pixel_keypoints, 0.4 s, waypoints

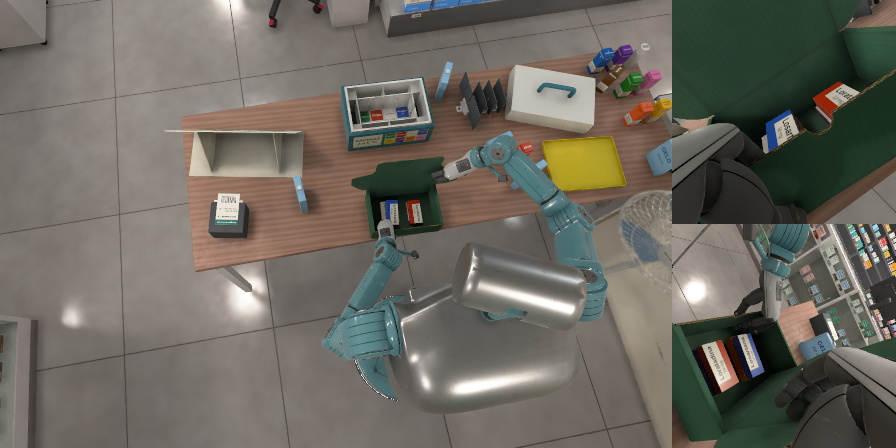R 363 -163 1433, -11 1 99, -94 34 -10, 49, tips 14 14 125, 21 78 126, 4 79 125. L 186 36 1539, 16 18 97, 18 96 -21, 0, tips 15 -37 124, 22 -49 125, 4 -50 124. Base. Camera 2278, 0 -30 -96

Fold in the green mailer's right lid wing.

R618422498616428497598429501t501501500i500500500m499500500 L550507508552522506550510508t501488496i499505498m500503499 B500500500
